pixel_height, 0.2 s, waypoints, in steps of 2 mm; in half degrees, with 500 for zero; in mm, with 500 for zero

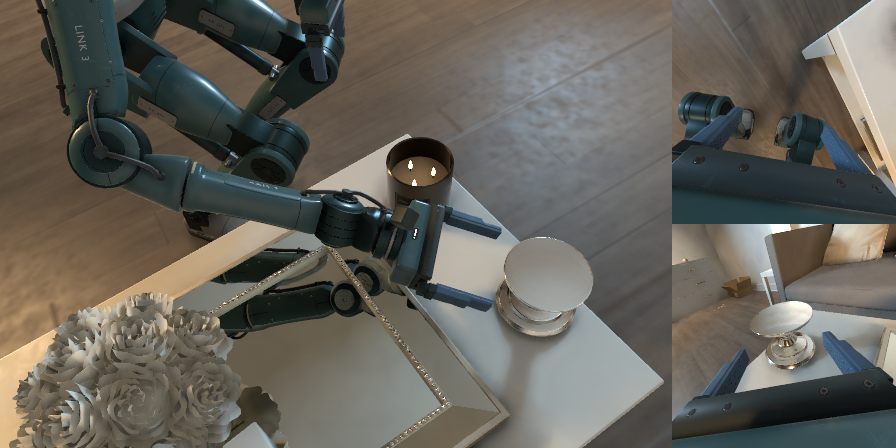R 137 638 356, 93 25 -26, -27 1 -96, 103. L -72 594 778, 0 100 0, -26 0 -96, 110. Camera 1161, -9 82 56, 99 10 0

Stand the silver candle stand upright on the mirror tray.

R503273254500500500477 L329051283
